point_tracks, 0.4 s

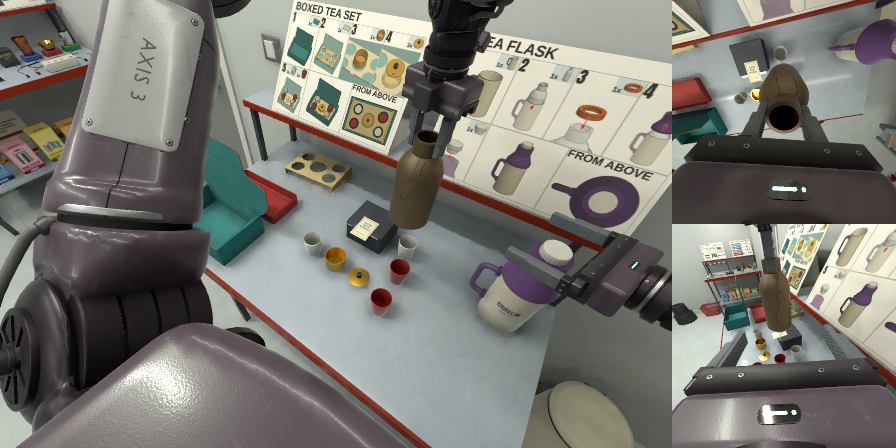R 310 20 446, -56 -46 69, 82 -43 37, 110. L 161 -143 519, 1 67 75, 61 59 -53, 47. Base. Head 41 48. Camera 698, 0 -67 -74
0: (637.4, 283.8, 0.363)
1: (512.4, 256.1, 0.421)
2: (560.2, 218.3, 0.470)
10: (443.4, 72.0, 0.429)
11: (440.4, 151.3, 0.501)
12: (411.4, 134.9, 0.537)
base: (0.000, 0.000, 0.000)
head: (0.717, 0.837)

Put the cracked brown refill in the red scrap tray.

0: (636.0, 283.2, 0.363)
1: (511.3, 255.7, 0.422)
2: (559.2, 217.9, 0.470)
10: (442.4, 71.5, 0.430)
11: (438.4, 150.2, 0.503)
12: (411.6, 135.0, 0.536)
base: (-0.006, 0.111, 0.021)
